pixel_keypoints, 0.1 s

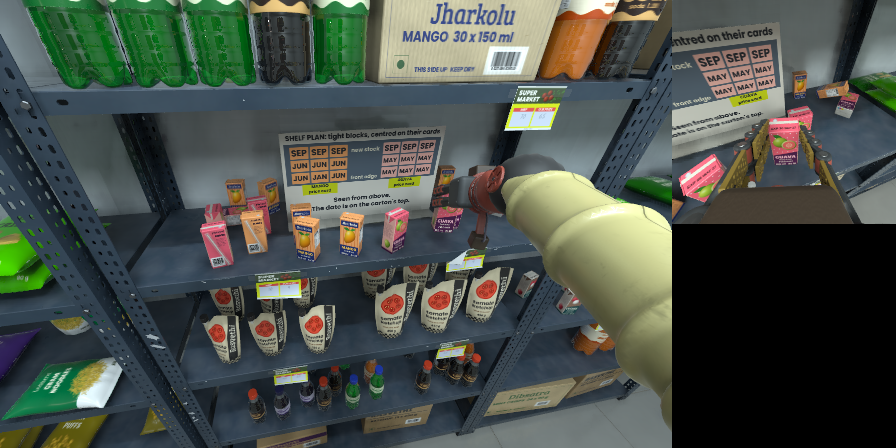R 260 -58 616, 8 -4 100, 99 7 -8, 45. Base. Head -10 32. Camera 400, 0 -85 -53

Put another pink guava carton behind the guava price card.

R628458530591460519615460530 B500500500 E500501
